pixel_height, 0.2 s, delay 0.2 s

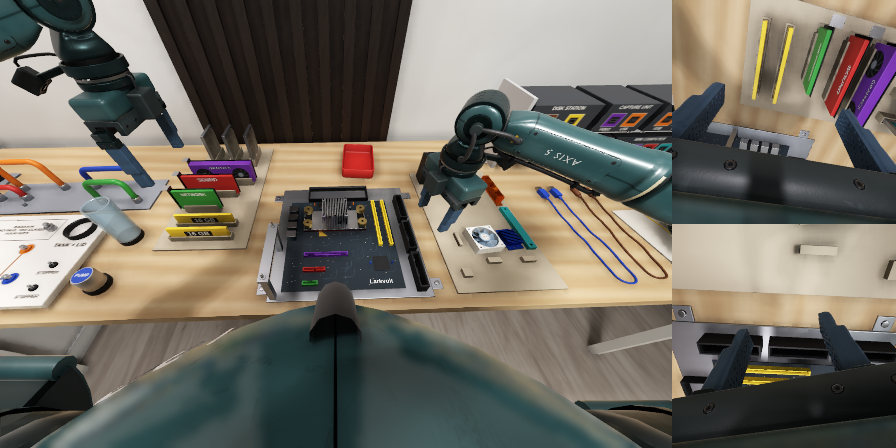R 213 360 332, 0 100 1, 31 1 -95, 66. L -318 236 354, 0 100 0, -3 0 100, 110. Base. Head 0 50. Camera 428, 0 77 64, 100 0 0

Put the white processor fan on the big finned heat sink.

R474224058500516499509 L160158191 B500500500
